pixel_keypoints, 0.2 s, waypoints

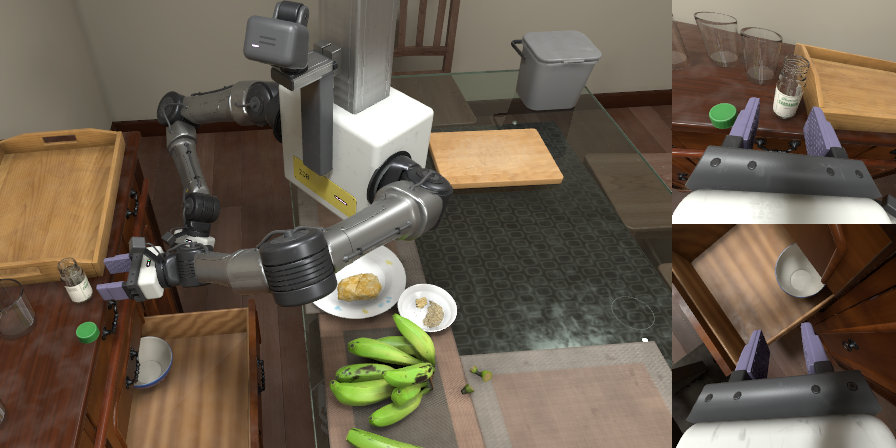R -389 125 1477, -25 96 12, -94 -27 21, 42. L -441 106 1106, -99 14 2, -8 -70 71, 56. Base. Camera 1391, 1 -71 -71

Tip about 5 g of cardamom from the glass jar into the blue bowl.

R361504500362576500340564501 L326567504270557504262601504
